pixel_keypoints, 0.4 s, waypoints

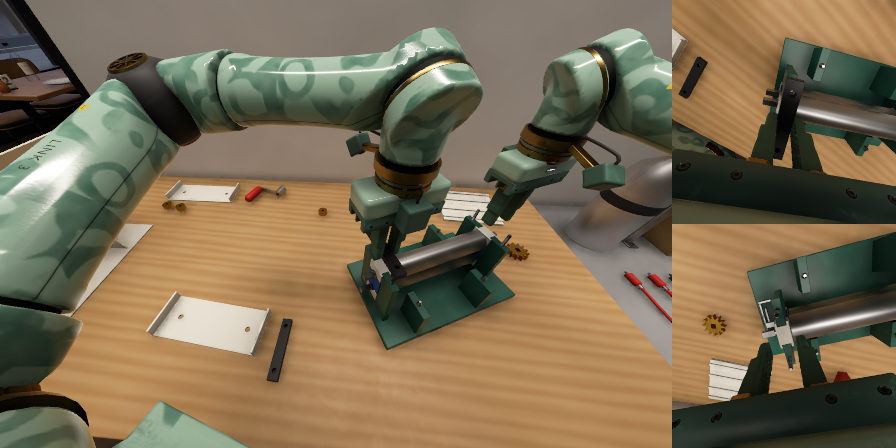R 293 -16 404, 0 72 70, -94 24 -24, 29. L 76 36 345, 0 71 70, 94 -24 24, 17. Base. Head 19 45. Camera 444, 0 -71 -70

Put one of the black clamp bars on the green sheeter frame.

R702393500 L562445524556534517537543521 B500500500 E499500
